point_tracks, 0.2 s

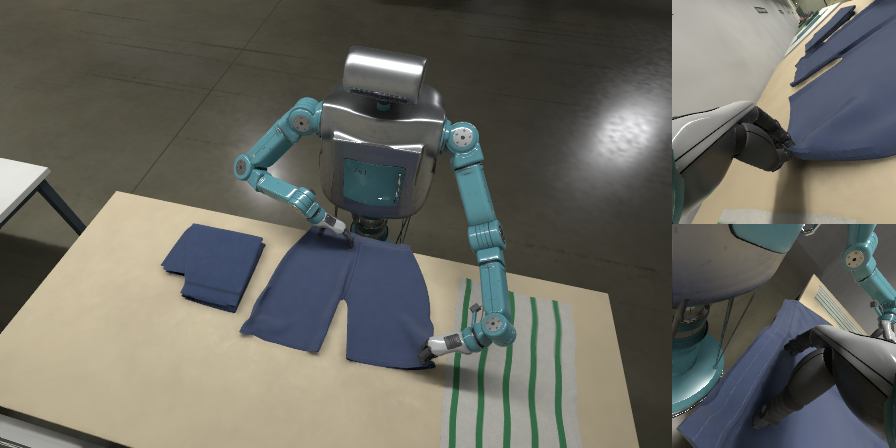R -4 56 1358, 0 61 79, 96 22 -18, 96, tips 15 -12 123, 21 106 124, 4 108 125. L 262 375 1080, -25 62 74, 95 2 31, 0, tips 9 -44 122, 21 -51 124, 3 -57 125. Base. Camera 1951, 1 -60 -80
0: (333.8, 218.0, 1.263)
1: (318.7, 234.9, 1.368)
2: (349.6, 242.3, 1.348)
3: (0.015, -0.012, 0.123)
4: (0.021, 0.106, 0.124)
5: (0.004, 0.108, 0.125)
10: (446.3, 337.5, 0.991)
11: (429.6, 353.7, 1.083)
12: (423.4, 354.3, 1.077)
13: (0.009, -0.044, 0.122)
14: (0.021, -0.051, 0.124)
15: (0.003, -0.057, 0.125)
base: (0.000, 0.000, 0.000)

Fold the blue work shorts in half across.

0: (334.3, 217.3, 1.267)
1: (318.9, 233.9, 1.372)
2: (349.7, 241.4, 1.353)
3: (0.016, -0.012, 0.123)
5: (0.005, 0.105, 0.125)
10: (446.2, 336.1, 0.994)
11: (429.5, 352.3, 1.087)
12: (423.3, 352.9, 1.081)
13: (0.018, -0.069, 0.110)
14: (0.019, -0.034, 0.115)
15: (0.004, -0.045, 0.119)
